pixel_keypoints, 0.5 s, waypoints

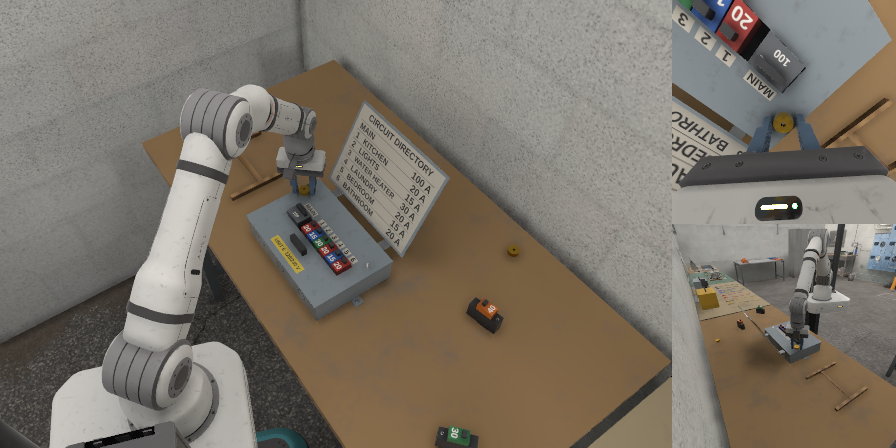R -81 -89 1448, 2 61 79, -99 -10 11, 34. Base. Camera 2019, -2 -61 -79

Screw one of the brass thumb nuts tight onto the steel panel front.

R464396500476442505459451494
